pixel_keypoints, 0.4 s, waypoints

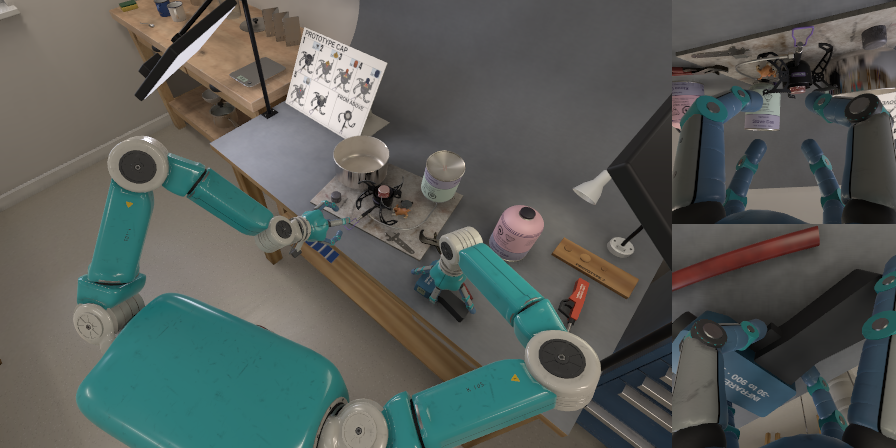R 275 175 923, 4 60 80, -66 61 -43, 41, tips 0 -28 122, 89 0 114, 0 27 123, -84 0 118. L 2 -7 936, 64 -14 75, -75 8 66, 50, tips 0 32 123, 32 0 123, 0 -32 123, -31 0 123. Base. Camera 1737, -5 -61 -79

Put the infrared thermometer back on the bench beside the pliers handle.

R613563499608587498598608501t500500500i499500500r499500500 L468505500489496503511493497t500500500i500500500m500500500r500500500 B500500500
